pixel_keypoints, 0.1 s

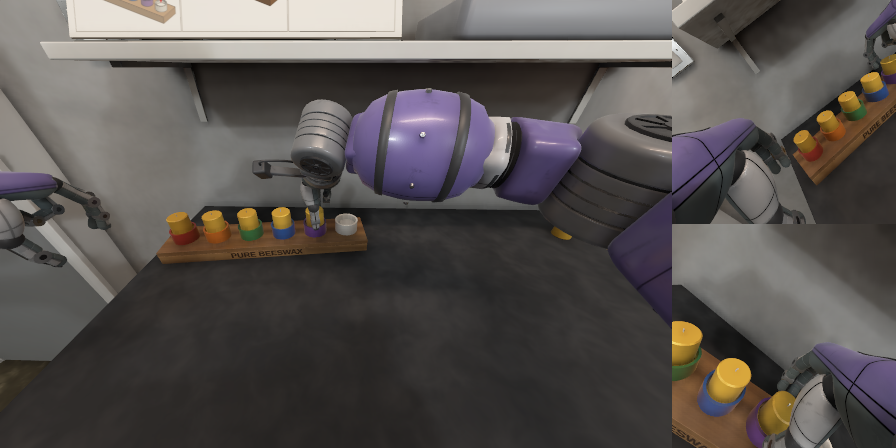R -46 -22 482, -2 76 65, -11 -65 75, 52, tips 15 13 124, 24 80 125, 6 80 125, -10 40 66. L -374 21 323, 2 68 73, -9 73 -68, 52, tips 15 -13 124, 24 -80 125, 6 -80 126, -10 -40 66. Base. Head 0 35. Camera 335, 0 -82 -57

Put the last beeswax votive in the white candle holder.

R475403496479496502477469492t500500500i500500500m500500500r500500500 L147412500220549505261496496i500501500m500500500r500500499 B500500500
